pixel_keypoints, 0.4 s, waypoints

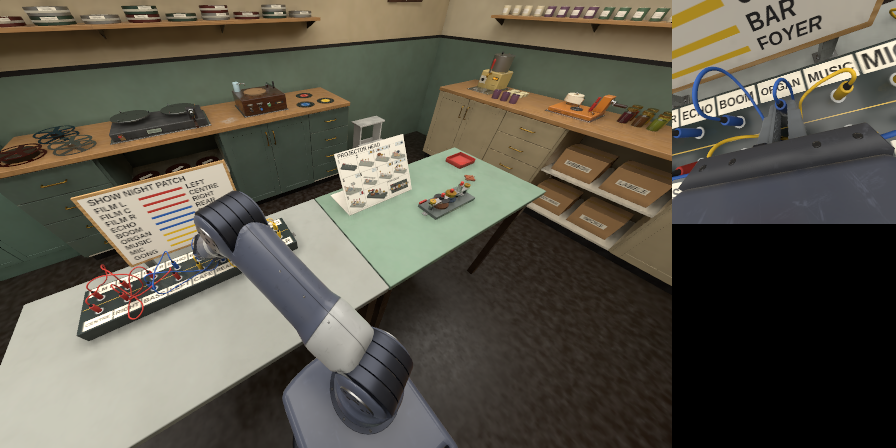R -458 98 876, -33 15 93, 86 -37 37, 13. Base. Head -31 45. Camera 762, 0 -71 -71

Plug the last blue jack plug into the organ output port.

R380537513381540514387537508 B500500500
